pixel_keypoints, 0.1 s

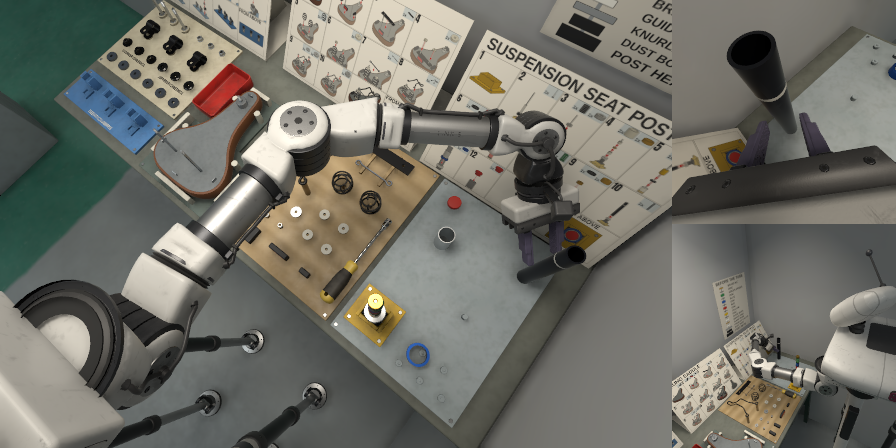R 373 53 663, 29 85 44, -94 33 0, 43. Base. Camera 790, -9 -31 -95

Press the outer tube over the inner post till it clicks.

R704473497
